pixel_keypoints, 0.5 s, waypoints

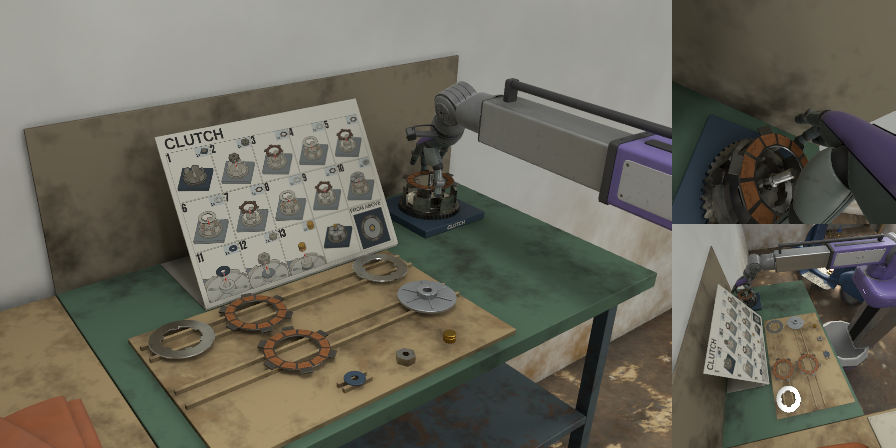R 199 -92 1504, 6 89 45, -22 -43 88, 93, tips 21 -18 117, 25 130 103, 5 113 119, -15 125 109, -32 110 93. Base. Camera 656, 1 -90 -44

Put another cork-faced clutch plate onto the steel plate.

R591375509t499505502i500499501m500494502r500500500
